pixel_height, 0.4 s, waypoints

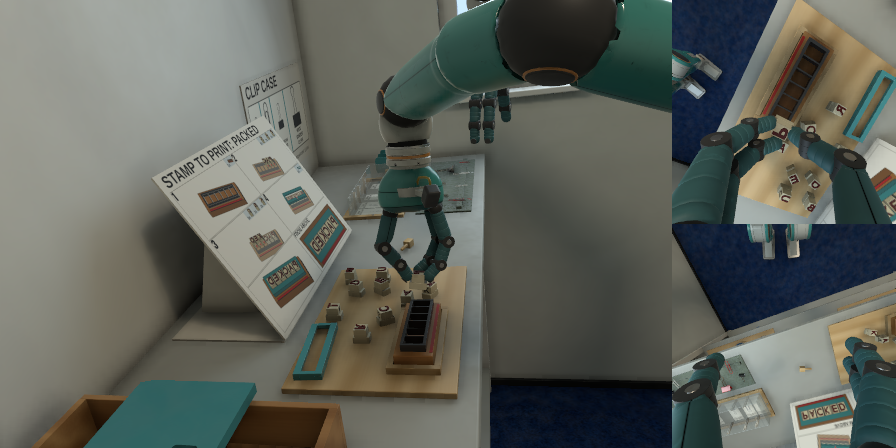R 241 224 987, 0 100 0, -50 0 -86, 126, tips 0 -75 146, 12 74 147, -12 74 147. L 59 358 738, -6 99 -14, -98 -9 -20, 8, tips 0 13 145, 12 -16 147, -12 -9 144. Camera 446, -5 35 94, 99 15 0

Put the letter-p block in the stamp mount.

R493123222 L416281073498503500492t500495497i500509497m500500500
